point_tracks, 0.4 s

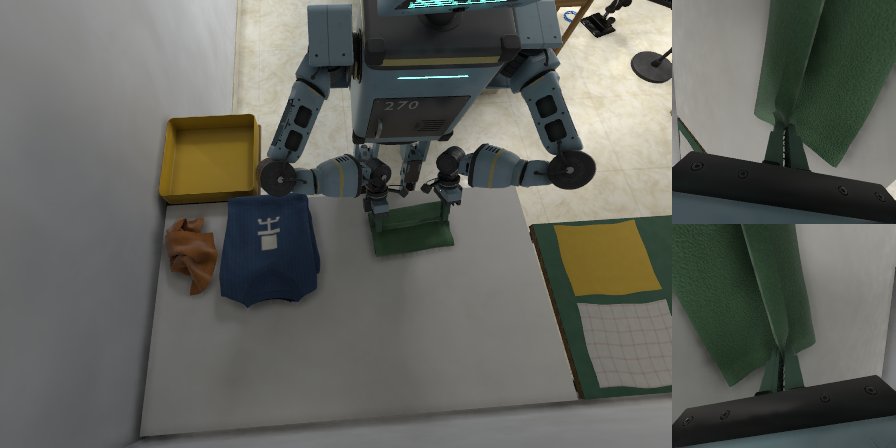R 142 11 1115, 9 81 57, 14 56 -82, 4. L 372 -27 1132, 9 81 58, -14 -56 82, 4. Base. Camera 1114, 1 -35 -94
0: (376.2, 195.7, 1.046)
1: (376.1, 224.1, 1.125)
2: (377.9, 228.2, 1.105)
10: (446.9, 184.4, 1.062)
11: (441.7, 213.2, 1.141)
12: (444.6, 217.0, 1.122)
base: (0.000, 0.000, 0.000)

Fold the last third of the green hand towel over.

0: (374.6, 191.5, 1.066)
1: (375.3, 221.1, 1.138)
2: (376.7, 224.1, 1.121)
10: (443.8, 180.9, 1.083)
11: (439.3, 210.4, 1.158)
12: (442.4, 214.0, 1.136)
